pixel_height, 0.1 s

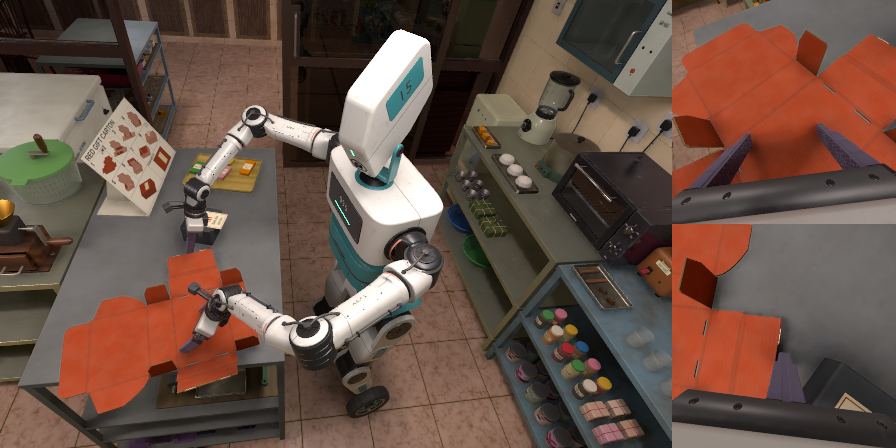R -419 1052 848, -21 96 -20, -36 11 93, 0. L -325 1054 553, -51 85 10, 18 0 98, 119. Base. Camera 1073, 7 71 70, 100 -9 0

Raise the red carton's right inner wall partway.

R188251034498500499501 L196331001500500497501 B500500500
